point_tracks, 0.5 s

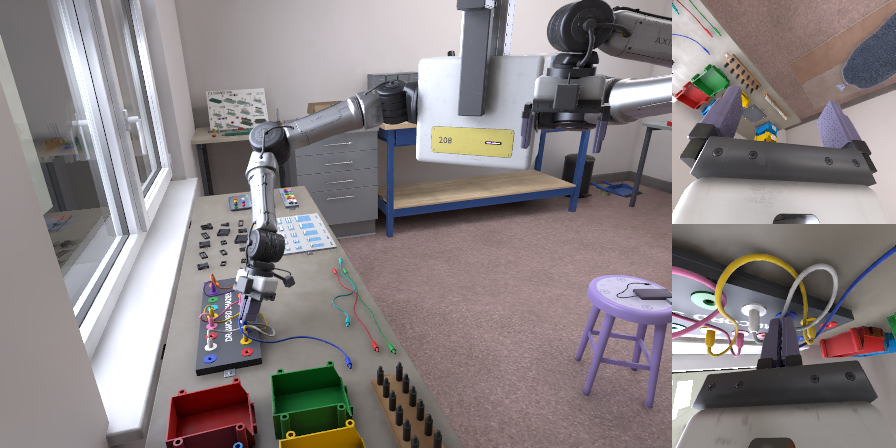R -213 221 1032, -25 97 -1, 80 20 -56, 2. L 372 -136 706, 4 93 37, 87 15 -47, 94. Base. Camera 634, -4 -93 -37
0: (259.4, 266.3, 1.034)
1: (244.0, 313.0, 1.038)
2: (250.2, 315.9, 1.026)
10: (571.6, 63.4, 0.661)
11: (599.3, 142.9, 0.679)
12: (522.4, 138.6, 0.733)
base: (0.000, 0.000, 0.000)

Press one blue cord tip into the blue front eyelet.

0: (258.9, 267.0, 1.031)
1: (240.6, 312.2, 1.044)
2: (253.7, 318.3, 1.018)
10: (571.8, 63.2, 0.661)
11: (599.5, 142.6, 0.680)
12: (522.6, 138.3, 0.733)
